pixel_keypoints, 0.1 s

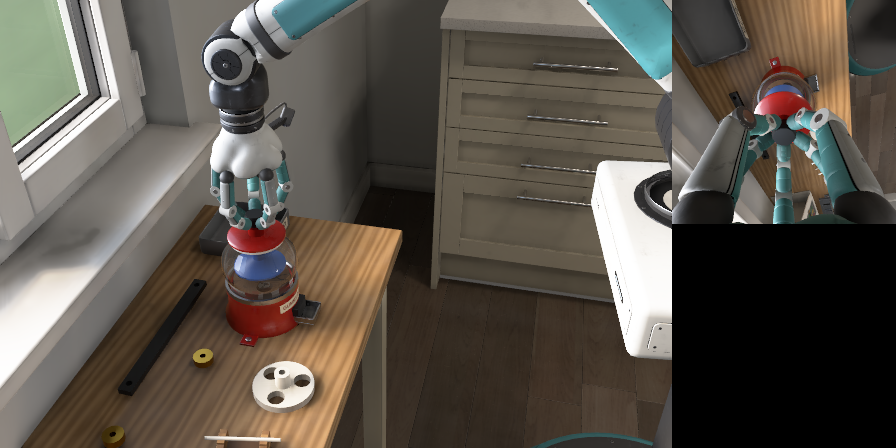R -120 -13 1100, 4 82 57, 6 57 -82, 23, tips 0 -20 145, 19 -6 145, 11 16 145, -12 16 145, -19 -5 145. Base. Camera 801, -4 -82 -57

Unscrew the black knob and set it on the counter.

R410376499414477492422490506t500506497i492503495m496492495r504494496l509502495 B500500500
